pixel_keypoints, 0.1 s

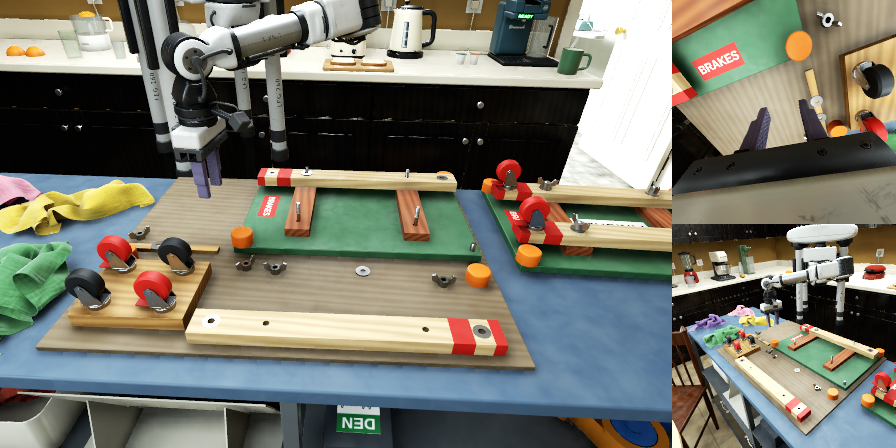R -234 -72 743, -1 84 54, -16 53 -83, 41. Base. Camera 1263, 2 -84 -54

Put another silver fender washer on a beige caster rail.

R337362462358447466342471463
